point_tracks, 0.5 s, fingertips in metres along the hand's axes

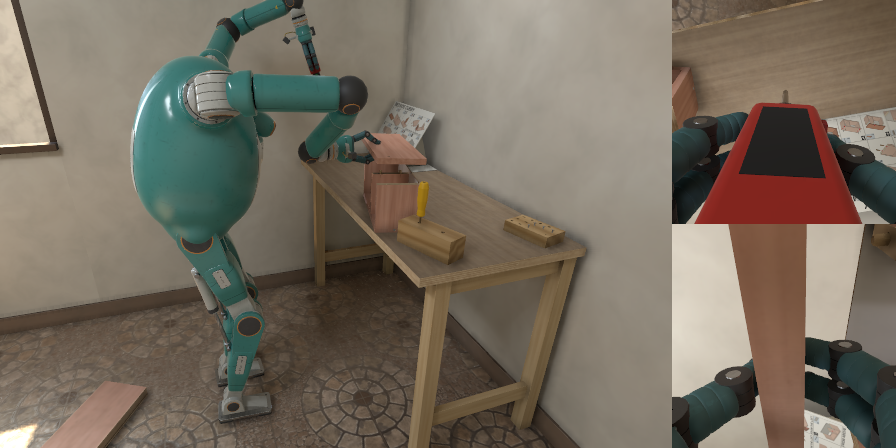R 135 -258 1382, 94 -13 32, -1 91 40, 11, tips 0 -14 144, 12 14 146, -12 14 146. L -88 -620 1616, 28 82 50, -9 -49 87, 35, tips 0 26 144, 12 -26 146, -12 -26 146. Base. Camera 1325, 1 -91 -41
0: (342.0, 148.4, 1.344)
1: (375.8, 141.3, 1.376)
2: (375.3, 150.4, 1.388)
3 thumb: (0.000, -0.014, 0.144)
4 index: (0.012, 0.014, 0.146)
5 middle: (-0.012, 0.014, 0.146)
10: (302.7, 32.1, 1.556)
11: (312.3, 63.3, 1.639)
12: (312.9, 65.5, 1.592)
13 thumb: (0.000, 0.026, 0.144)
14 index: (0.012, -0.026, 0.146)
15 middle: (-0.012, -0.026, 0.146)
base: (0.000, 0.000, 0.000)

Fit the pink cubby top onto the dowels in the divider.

0: (343.5, 154.6, 1.343)
1: (377.4, 148.8, 1.375)
2: (377.1, 154.7, 1.383)
3 thumb: (0.000, 0.026, 0.115)
4 index: (0.012, -0.023, 0.124)
5 middle: (-0.012, -0.022, 0.125)
10: (302.4, 31.8, 1.556)
11: (312.1, 63.2, 1.633)
12: (312.5, 64.8, 1.598)
13 thumb: (0.000, -0.019, 0.117)
14 index: (0.012, 0.012, 0.129)
15 middle: (-0.012, 0.012, 0.129)
